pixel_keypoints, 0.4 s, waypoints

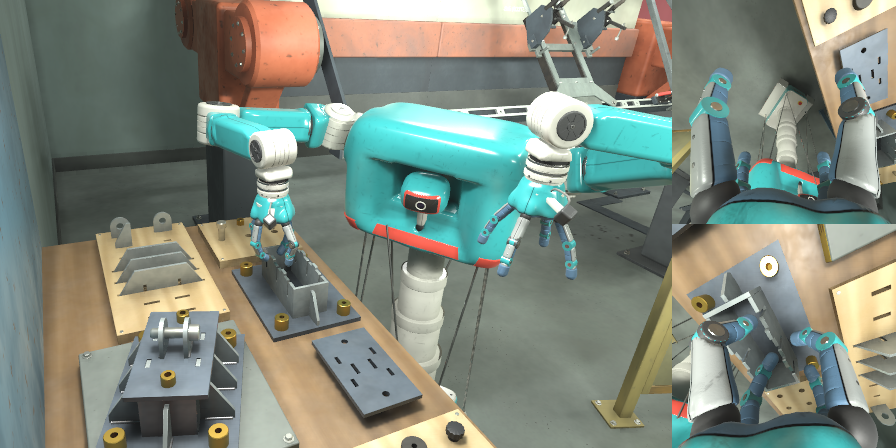R -125 57 1047, -5 91 41, -74 -31 60, 76, tips 0 -45 123, 19 0 123, 0 45 123, -18 0 123. L 296 47 825, -7 90 42, -68 27 -68, 126, tips 0 73 123, 73 0 123, 0 -73 123, -73 0 123. Base. Camera 616, 7 -90 -43

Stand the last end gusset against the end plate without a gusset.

R375434557400521572357508540i500500500m500500500r500500500 L704437500665566500706523500 B500500500
